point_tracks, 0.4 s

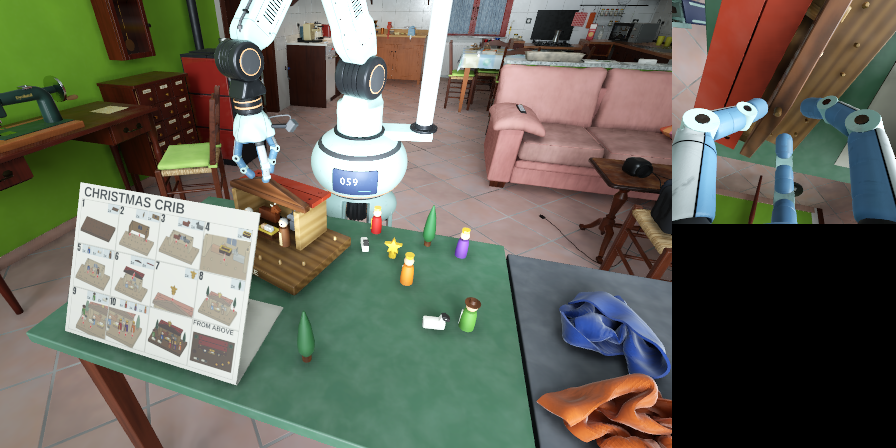R -180 -126 838, 6 81 59, -57 51 -65, 37, tips 0 -26 147, 23 13 147, -23 13 147. Base. Camera 559, 0 -84 -54
0: (251.4, 123.2, 0.768)
1: (269.3, 166.7, 0.857)
2: (252.8, 176.3, 0.820)
3: (0.000, -0.026, 0.147)
4: (0.023, 0.013, 0.147)
5: (-0.023, 0.013, 0.147)
base: (0.000, 0.000, 0.000)

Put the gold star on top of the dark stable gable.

0: (272.5, 105.0, 0.745)
1: (288.0, 151.8, 0.833)
2: (272.8, 160.5, 0.798)
3: (0.000, -0.025, 0.147)
4: (0.022, 0.012, 0.147)
5: (-0.022, 0.012, 0.147)
